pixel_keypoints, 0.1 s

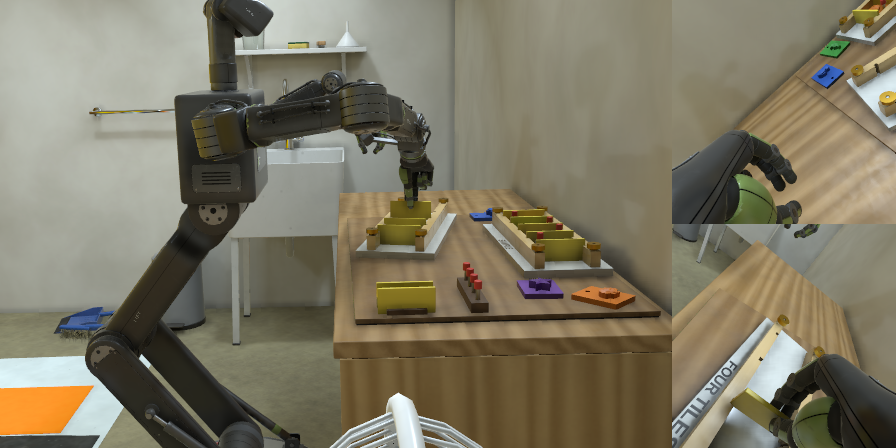R 183 -53 1887, 5 97 23, 22 -24 95, 1, tips 15 39 125, 24 56 125, 7 55 126, -10 43 56, -22 41 51. L 101 -219 2272, 2 98 21, -99 0 10, 16, tips 15 -31 124, 24 -62 125, 6 -62 125, -10 -40 66, -21 -39 59. Base. Camera 445, -3 -98 -21

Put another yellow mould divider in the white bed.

R572395501573469502574468499t501514495i499494498m499492497r500500500l500500500 L533326500t500500500m500501500r500500500l500500500 B500500500
